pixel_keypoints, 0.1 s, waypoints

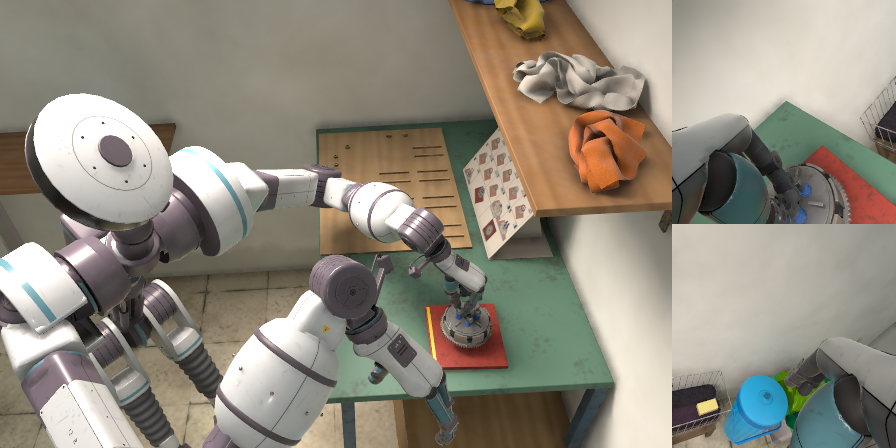R 120 286 982, 4 72 70, 75 44 -50, 119, tips 21 -14 152, 30 130 154, 6 130 155. L 313 204 1526, 4 72 69, -97 -13 19, 0, tips 12 -49 153, 33 -67 156, 9 -55 87. Base. Camera 1351, -4 -72 -69

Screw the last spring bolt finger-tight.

R576699500539726500609801500t500500500 L628573500617619501628622500t496503499i504499499m500500499 B500500500
